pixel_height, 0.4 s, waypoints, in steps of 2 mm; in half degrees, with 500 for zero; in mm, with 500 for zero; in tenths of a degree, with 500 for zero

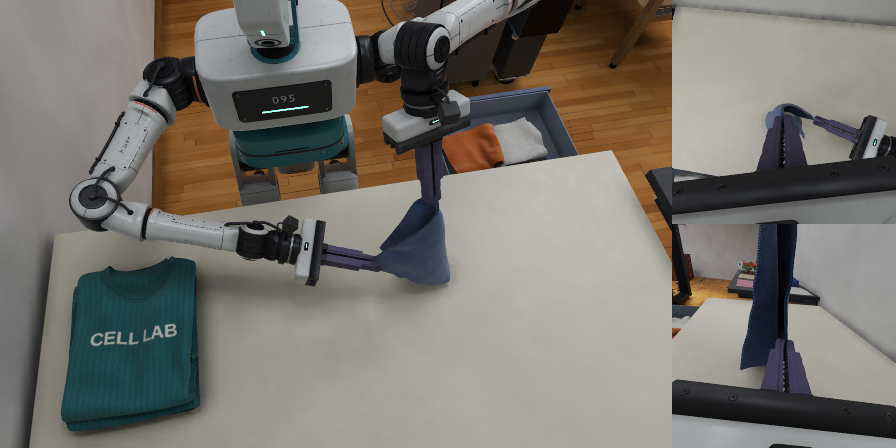R 67 918 379, 97 23 -10, -10 -1 -99, 3. L 152 705 422, 17 92 -36, -90 -1 -43, 3. Base. Camera 1871, -2 89 46, 100 2 0

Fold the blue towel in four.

R362259484501497515497 L429190582499530491497 B500500500
